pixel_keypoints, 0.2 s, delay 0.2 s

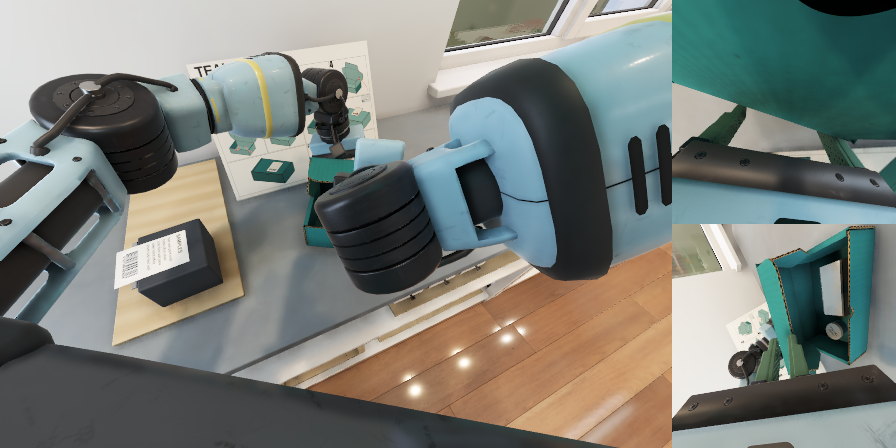R 54 -70 363, 12 -34 93, -7 93 35, 13. L 31 -111 588, 27 62 74, -96 7 28, 100. Base. Head 9 52. Camera 453, 0 -62 -78

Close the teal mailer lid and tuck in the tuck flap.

R540450400537407434534447437 L498366500487436501538427497 B500500500
